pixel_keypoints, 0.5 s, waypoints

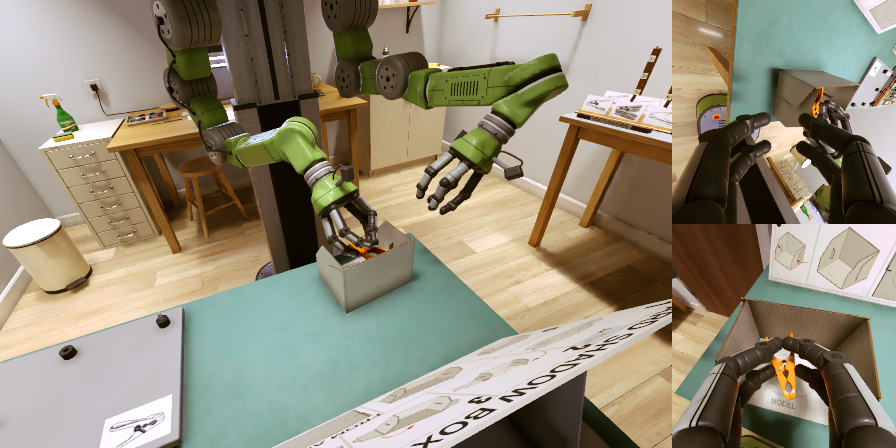R 58 38 607, 55 83 -9, -73 43 -53, 0, tips 18 -7 146, 18 6 146, -18 19 147, -18 -18 147. L 194 -46 612, -55 75 38, -67 -13 -73, 30, tips 18 23 147, 18 -23 146, -18 -23 147, -18 23 146. Base. Camera 467, -7 -82 -56

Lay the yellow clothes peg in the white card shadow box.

R499491551534559551528566552t500502499i500497499m500494498r500506498 L640388500592460503601466496i500500500m500500500r500500500 B500500500
